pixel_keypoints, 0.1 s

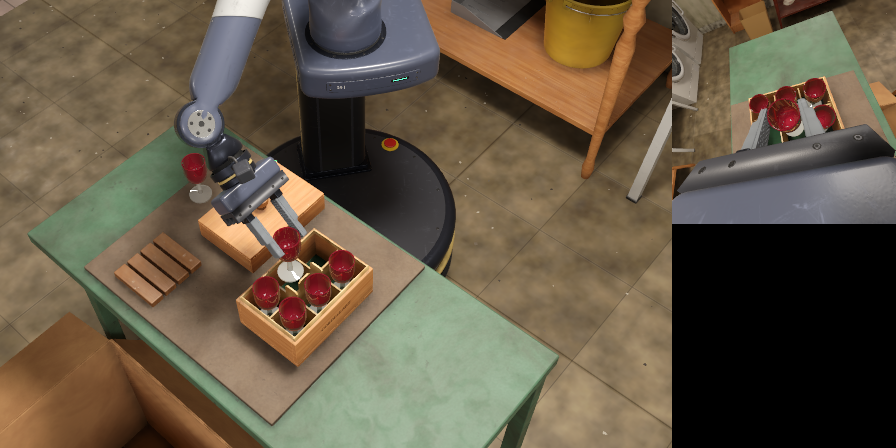R -76 25 1348, 58 78 23, -65 61 -44, 41. Base. Camera 1260, -2 -61 -79

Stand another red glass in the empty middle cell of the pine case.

R407451520463525518441556522 B500500500
